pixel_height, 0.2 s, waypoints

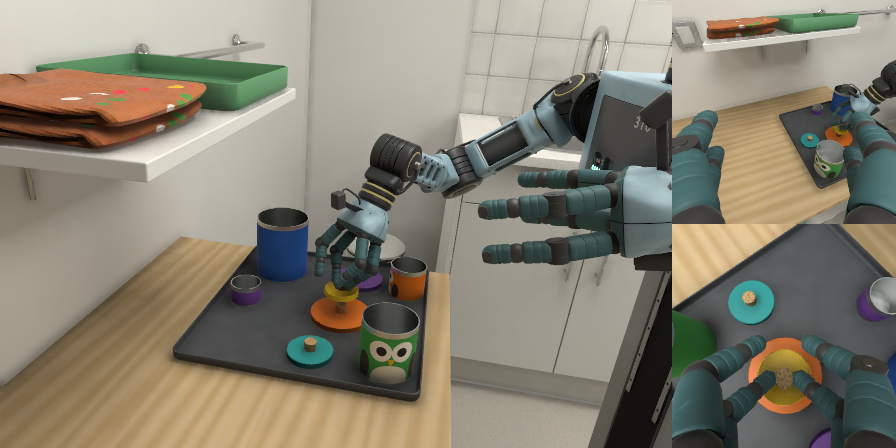R 26 413 756, -40 85 -35, -66 1 75, 30, tips 19 -23 131, 19 23 131, -19 15 130, -19 -15 130. L 174 163 435, -82 27 50, 53 5 85, 112, tips 19 66 131, 19 -66 131, -19 -66 131, -19 66 131. Base. Camera 499, 2 39 92, 100 -6 0

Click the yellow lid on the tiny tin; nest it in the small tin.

R300267092500527501499t500500500i500500500m500487495r500513495 L516212336 B500500500
